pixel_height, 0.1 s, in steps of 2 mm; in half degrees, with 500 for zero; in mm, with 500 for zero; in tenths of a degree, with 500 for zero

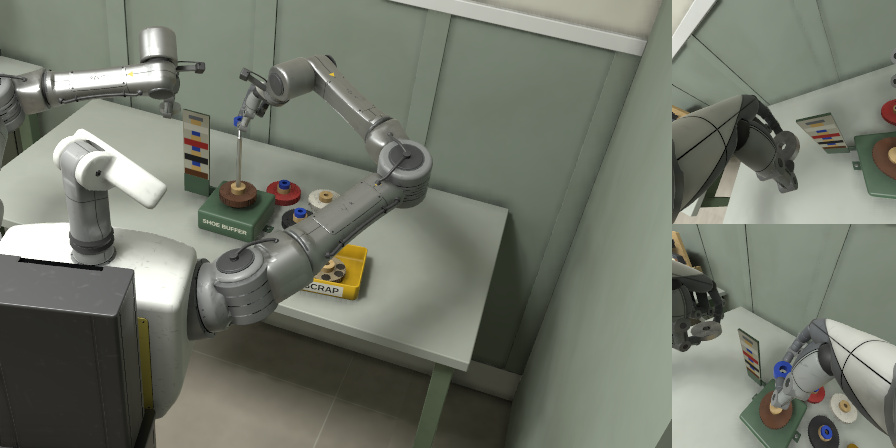R -129 901 1544, -46 89 -1, -2 0 100, 14, tips 16 29 122, 18 70 123, 7 48 68, -12 46 60. L -295 900 1571, 0 100 0, 14 0 -99, 26, tips 15 -20 122, 17 -77 124, 7 -49 68, -11 -47 60. Base. Camera 1929, 6 60 79, 99 -10 0

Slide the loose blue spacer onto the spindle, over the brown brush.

R239129504500500500486t500507498i501492497m500500500r500500500 L169109514500500500485t503489498i502512496m500500500r500500500 B500500500
